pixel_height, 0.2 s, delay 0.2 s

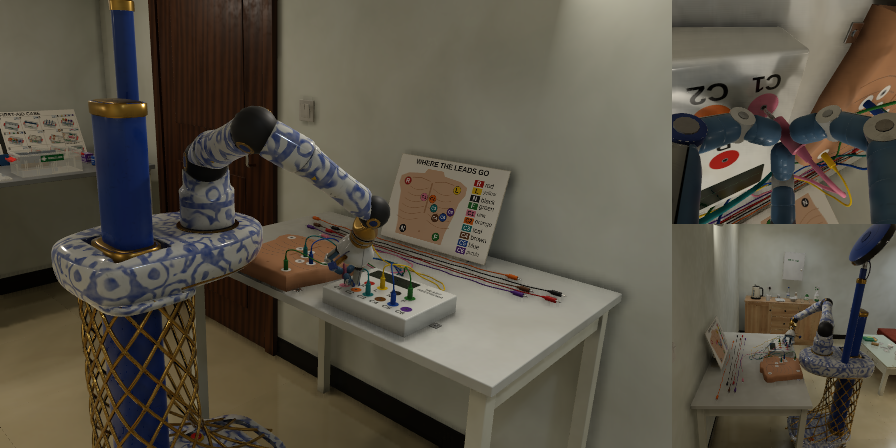R 36 540 1404, -23 81 54, -31 -58 75, 10, tips 0 -11 131, 12 7 132, -13 6 132. Base. Camera 614, 1 28 96, 100 -3 0

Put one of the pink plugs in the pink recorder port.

R344275068500500500490t500500500i493499496m506499496
